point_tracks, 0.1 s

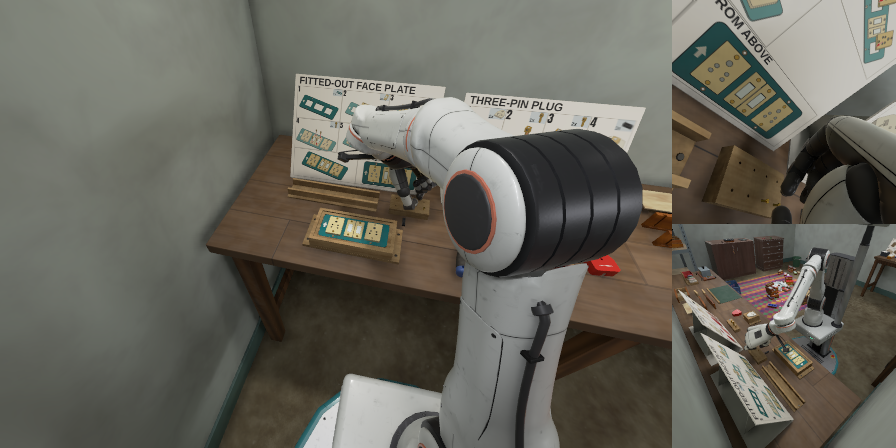R 227 -57 791, 36 82 43, 59 -56 57, 4, tips 24 49 154, 26 85 157, 8 62 105, -14 57 94, -30 55 84. Base. Camera 606, 0 -66 -75
0: (406.7, 162.2, 0.739)
1: (416.1, 204.5, 0.784)
2: (419.7, 200.0, 0.797)
3: (0.024, 0.049, 0.154)
4: (0.026, 0.085, 0.157)
5: (0.008, 0.062, 0.105)
6: (-0.014, 0.057, 0.094)
7: (-0.030, 0.055, 0.084)
base: (0.000, 0.000, 0.000)

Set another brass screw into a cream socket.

0: (406.0, 163.1, 0.740)
1: (415.7, 205.1, 0.786)
2: (419.3, 200.5, 0.800)
3: (0.025, 0.048, 0.154)
4: (0.025, 0.085, 0.157)
7: (-0.030, 0.055, 0.085)
